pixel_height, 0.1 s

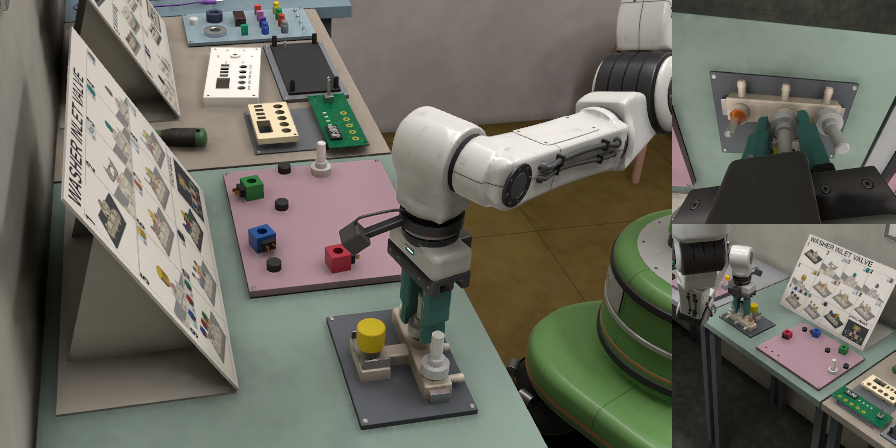R 113 693 855, 0 100 0, 46 0 -89, 31. Base. Camera 744, 1 55 84, 100 -2 0

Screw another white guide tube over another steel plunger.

R421324046500500500470 B500500500
